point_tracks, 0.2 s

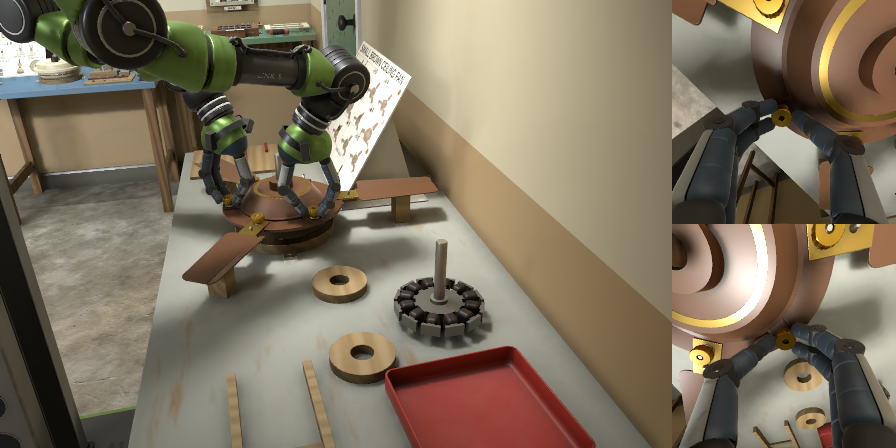R -41 -32 1041, 10 89 46, 99 -11 1, 16, tips 0 -17 146, 12 16 147, -12 15 147. L -198 -54 1098, -1 88 47, 86 25 -45, 16, tips 0 17 146, 12 -16 147, -12 -16 147. Base. Camera 526, -4 -89 -45
0: (303.5, 140.5, 0.986)
1: (301.5, 206.2, 1.041)
2: (321.7, 204.0, 1.041)
3: (0.000, -0.017, 0.146)
4: (0.012, 0.016, 0.147)
5: (-0.012, 0.015, 0.147)
10: (223.1, 132.6, 1.041)
11: (235.9, 196.3, 1.090)
12: (220.9, 191.9, 1.106)
13: (0.000, 0.017, 0.146)
14: (0.012, -0.016, 0.147)
15: (-0.012, -0.016, 0.147)
base: (0.000, 0.000, 0.000)

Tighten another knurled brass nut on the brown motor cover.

0: (303.5, 141.2, 0.988)
1: (303.1, 206.3, 1.043)
2: (320.0, 205.2, 1.041)
3: (0.000, -0.012, 0.144)
4: (0.012, 0.012, 0.146)
5: (-0.012, 0.012, 0.145)
10: (222.6, 133.0, 1.040)
11: (232.1, 195.8, 1.092)
12: (224.5, 193.0, 1.103)
13: (0.000, 0.012, 0.144)
14: (0.012, -0.013, 0.147)
15: (-0.012, -0.013, 0.147)
